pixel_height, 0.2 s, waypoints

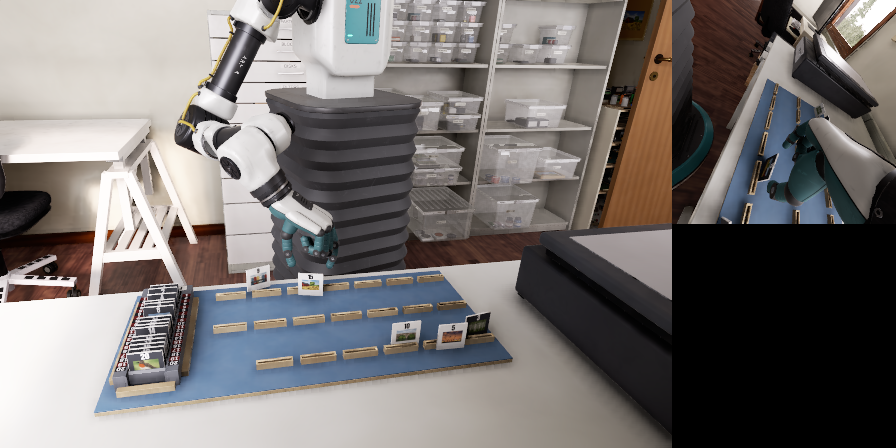R -37 379 712, 0 100 0, 100 0 -4, 35, tips 14 12 124, 15 81 126, 7 43 74, -10 41 66, -21 39 59. Base. Camera 460, 1 39 92, 100 -2 0

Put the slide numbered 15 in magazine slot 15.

R311261078500500500501t500500500i500500500m500500500r500500499l500500500 B500500500
